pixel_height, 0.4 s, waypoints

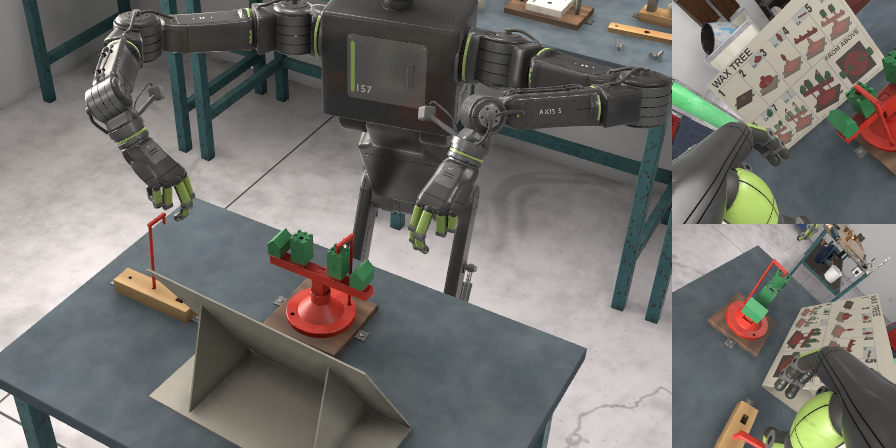R -312 1106 1485, -4 100 -2, 84 2 -54, 38, tips 15 20 124, 24 74 125, 6 74 125, -10 40 66, -22 39 60. L 161 1087 1378, 1 100 0, 64 0 77, 63, tips 15 -8 125, 24 -86 125, 6 -85 126, -10 -40 66, -21 -39 60. Base. Camera 1327, 0 61 79, 100 1 0

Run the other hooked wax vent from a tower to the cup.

R152205219500500502501t500500500m500499500r500500500l500500500 L433233240500500500501t500500500i500499500m500500500l500500500 B500500500
